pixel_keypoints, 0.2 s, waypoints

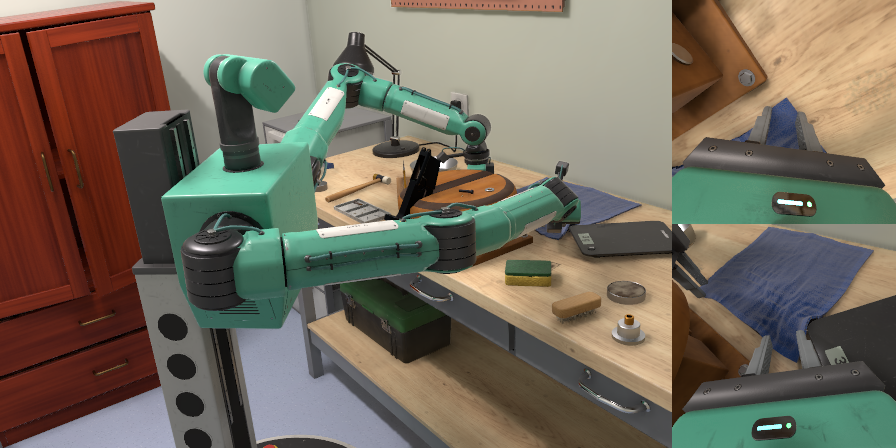R 519 -5 1650, 27 23 93, 96 0 -28, 36. L 388 -55 1888, 11 92 37, 19 -38 91, 35. Camera 1536, -11 -92 -38

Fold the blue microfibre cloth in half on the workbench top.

R717480500703498500728498501 L638406500640464500640474500
